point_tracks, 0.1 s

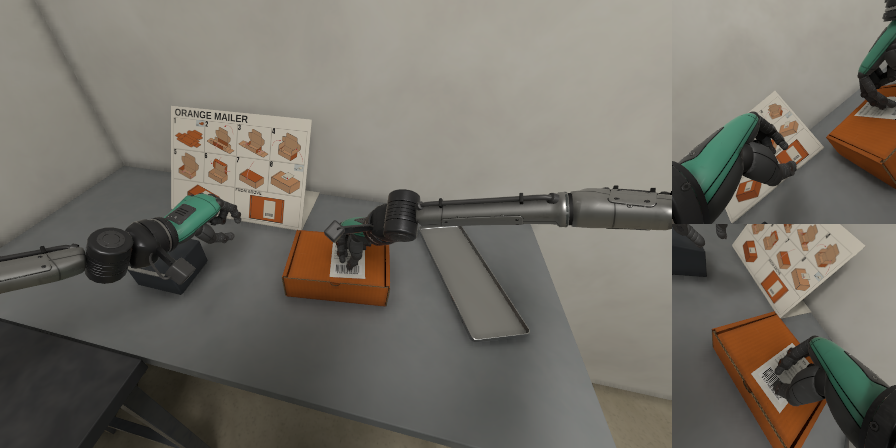R 26 79 632, -11 78 61, -36 -61 71, 17, tips 15 36 124, 23 58 125, 8 78 131, -10 40 66, -21 39 60. L -211 6 598, 26 27 93, -38 91 -16, 10, tips 15 -29 125, 15 -65 125, 6 -43 74, -10 -40 66, -21 -39 59. Base. Head -2 40. Camera 1423, 0 -75 -67
0: (355.8, 215.3, 0.559)
1: (350.6, 265.8, 0.619)
2: (343.9, 253.9, 0.645)
3: (0.015, 0.036, 0.124)
4: (0.023, 0.058, 0.125)
5: (0.008, 0.078, 0.131)
6: (-0.010, 0.040, 0.066)
7: (-0.021, 0.039, 0.060)
10: (189.0, 207.2, 0.487)
11: (228.3, 232.9, 0.596)
12: (234.6, 219.4, 0.601)
13: (0.015, -0.029, 0.125)
14: (0.015, -0.065, 0.125)
15: (0.006, -0.043, 0.074)
16: (-0.010, -0.040, 0.066)
17: (-0.021, -0.039, 0.059)
base: (0.000, 0.000, 0.000)
head: (-0.042, 0.700)

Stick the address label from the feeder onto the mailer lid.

0: (355.7, 222.6, 0.560)
1: (350.1, 271.8, 0.621)
2: (344.5, 261.9, 0.643)
3: (0.015, 0.037, 0.124)
4: (0.023, 0.057, 0.125)
5: (0.007, 0.063, 0.128)
10: (189.3, 207.3, 0.488)
11: (228.5, 232.9, 0.596)
12: (234.7, 219.6, 0.601)
13: (0.016, -0.029, 0.125)
14: (0.015, -0.064, 0.125)
head: (-0.043, 0.701)
